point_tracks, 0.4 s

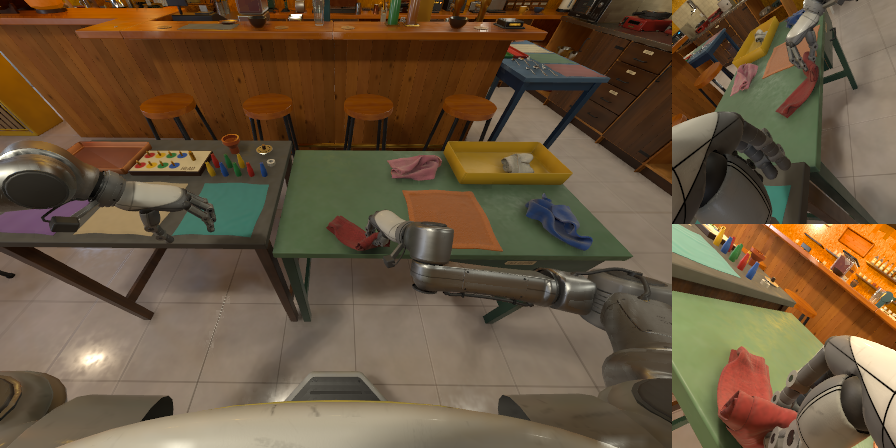R 113 42 677, -11 44 89, -43 -83 36, 6, tips 16 37 135, 27 59 137, 6 60 136, -12 53 131. L -341 19 520, -1 64 77, -86 38 -33, 71, tips 12 -8 134, 25 -94 136, 6 -95 135, -12 -95 131. Base. Head 0 50. Camera 1414, 0 -64 -77
0: (384.4, 218.6, 0.570)
1: (374.5, 240.4, 0.673)
2: (370.2, 233.1, 0.682)
3: (0.016, 0.037, 0.135)
4: (0.027, 0.059, 0.137)
5: (0.006, 0.060, 0.136)
6: (-0.012, 0.053, 0.131)
10: (156.9, 192.6, 0.428)
11: (166.4, 239.0, 0.506)
12: (208.6, 223.6, 0.535)
13: (0.012, -0.008, 0.134)
14: (0.025, -0.094, 0.136)
15: (0.006, -0.095, 0.135)
16: (-0.012, -0.095, 0.131)
base: (0.000, 0.000, 0.000)
head: (-0.002, 0.871)

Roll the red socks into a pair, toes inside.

0: (373.5, 202.4, 0.593)
1: (371.0, 233.1, 0.678)
2: (367.0, 228.7, 0.689)
3: (0.018, 0.059, 0.128)
4: (0.023, 0.045, 0.131)
5: (0.006, 0.054, 0.133)
6: (-0.011, 0.051, 0.130)
13: (0.011, -0.008, 0.134)
14: (0.025, -0.095, 0.135)
15: (0.006, -0.094, 0.135)
